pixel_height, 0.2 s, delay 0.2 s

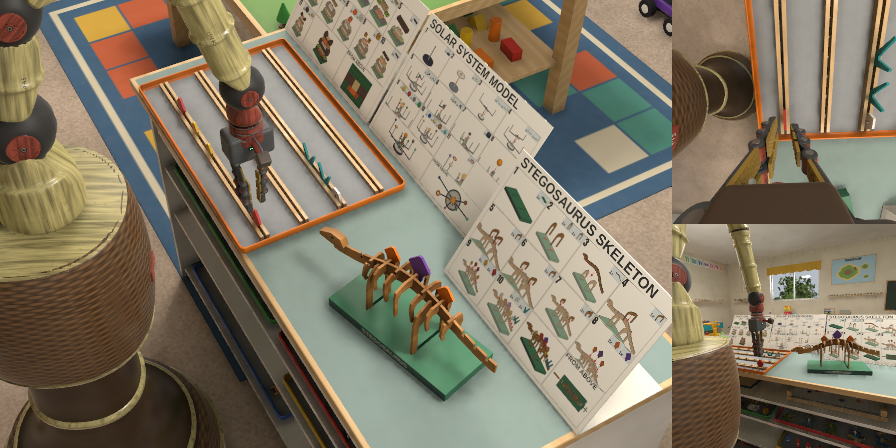R -177 1368 1328, 0 100 -1, 88 0 48, 20. Camera 1466, -1 74 67, 100 1 0

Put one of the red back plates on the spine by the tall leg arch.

R252199086501500500500
